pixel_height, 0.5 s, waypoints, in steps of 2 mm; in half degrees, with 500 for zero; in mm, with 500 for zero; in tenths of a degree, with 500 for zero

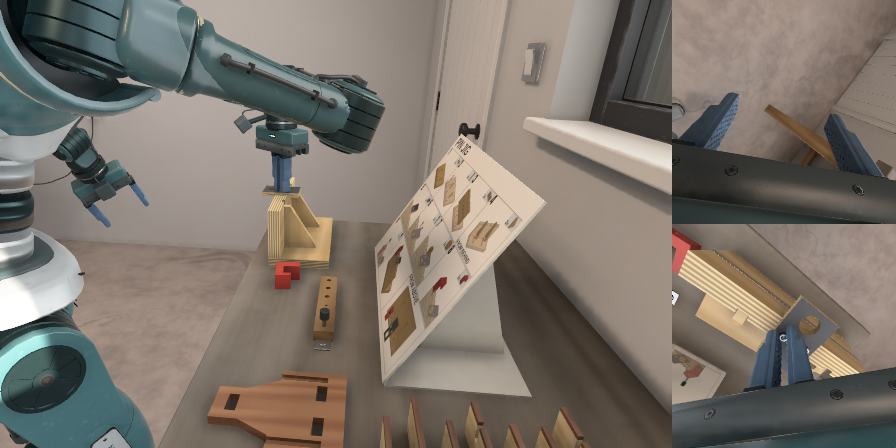R -102 263 866, 1 100 -1, -76 2 65, 8. L -495 379 974, 24 87 44, 80 -43 42, 88. Base. Camera 1240, 2 37 93, 100 -5 0

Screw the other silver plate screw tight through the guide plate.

R281184489502625500492 L124210431 B500500500
